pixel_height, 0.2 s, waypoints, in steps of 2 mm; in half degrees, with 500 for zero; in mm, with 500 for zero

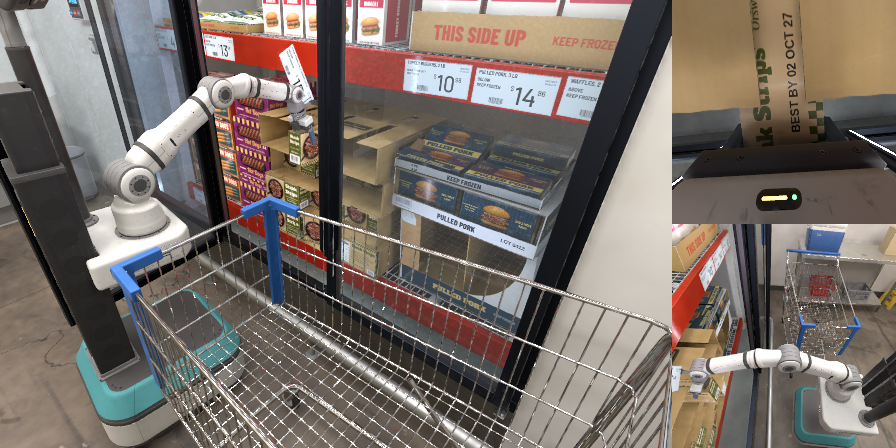R -126 569 1681, 21 95 25, 75 1 -67, 79. Camera 1369, 1 51 86, 100 -1 0

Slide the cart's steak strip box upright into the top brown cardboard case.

R308141393504500497490
